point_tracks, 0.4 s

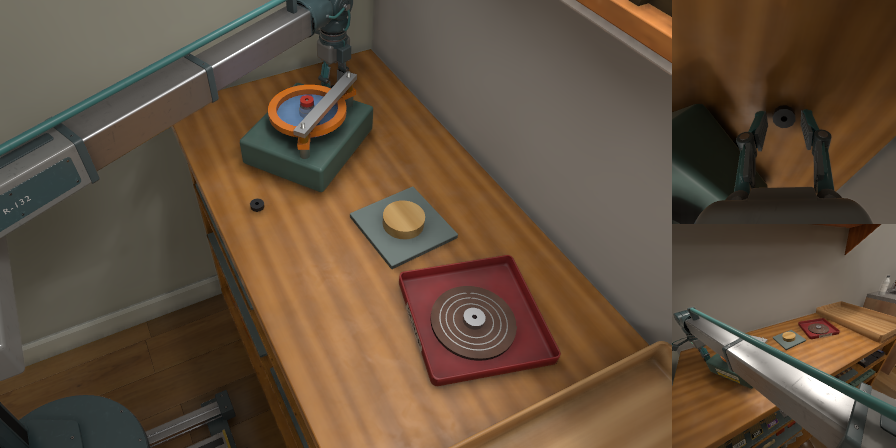R -6 -358 1509, 0 66 75, 71 -53 46, 44. Base. Camera 916, -1 -66 -75
0: (332.5, 42.3, 1.419)
1: (323.9, 89.2, 1.494)
2: (341.6, 78.8, 1.523)
base: (0.000, 0.000, 0.000)

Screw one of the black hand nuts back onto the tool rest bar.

0: (332.6, 45.3, 1.425)
1: (329.7, 88.5, 1.510)
2: (336.3, 84.6, 1.521)
